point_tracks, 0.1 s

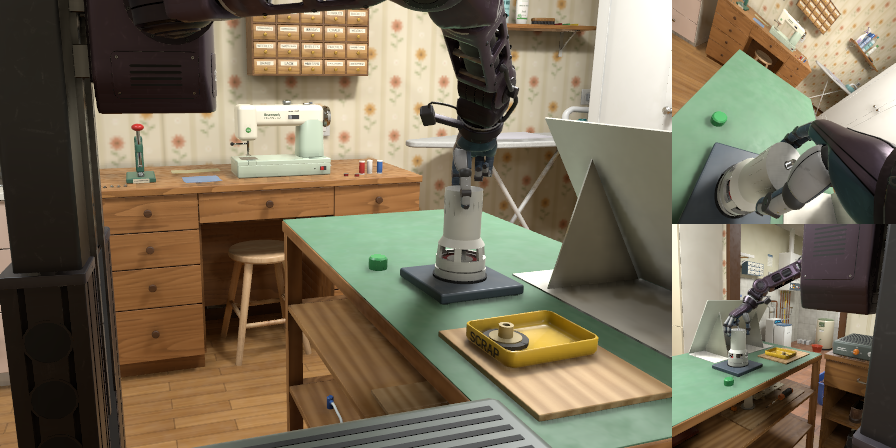R 198 -43 991, 0 97 23, 9 -23 97, 66, tips 13 0 105, 20 78 106, 5 79 105, -8 34 55, -18 33 50. Base. Camera 334, 0 -97 -23
0: (466.0, 117.6, 0.963)
1: (465.0, 200.8, 0.949)
2: (459.3, 190.4, 1.033)
3: (0.013, 0.000, 0.105)
4: (0.020, 0.078, 0.106)
5: (0.005, 0.079, 0.105)
6: (-0.008, 0.034, 0.055)
7: (-0.018, 0.033, 0.050)
base: (0.000, 0.000, 0.000)

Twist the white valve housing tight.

0: (465.6, 117.9, 0.963)
1: (473.4, 201.0, 0.950)
2: (451.9, 190.9, 1.032)
6: (-0.008, 0.035, 0.055)
